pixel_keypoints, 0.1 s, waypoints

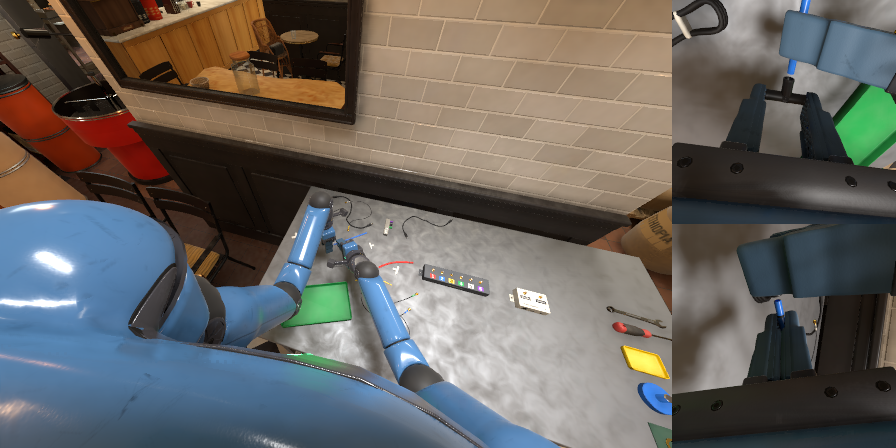R 18 76 904, -36 -36 86, -17 -88 -44, 5. L -36 86 886, 6 70 71, 40 64 -66, 35. Base. Camera 855, 0 -60 -80

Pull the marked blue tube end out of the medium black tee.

R520546505507526501506522507 L487500499491533513489528487 B499499500
